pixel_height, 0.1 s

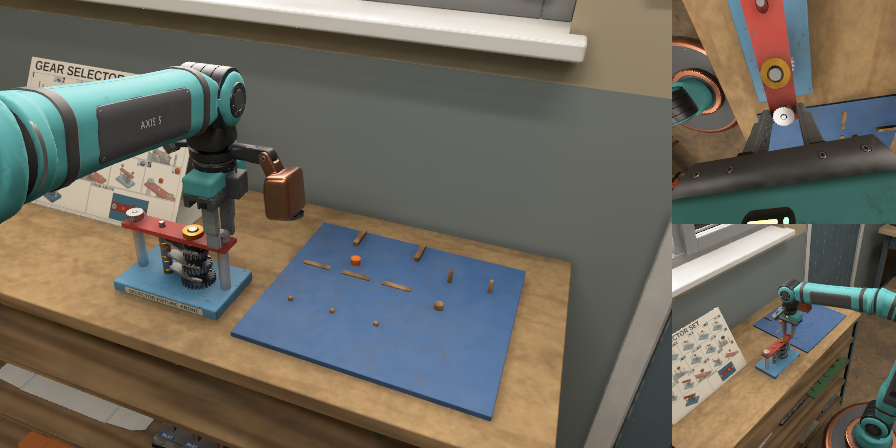R -166 491 766, 0 100 0, 32 0 95, 35. Base. Camera 619, 1 52 85, 100 -3 0

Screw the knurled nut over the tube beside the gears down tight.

R220233128500449500500 B500500500
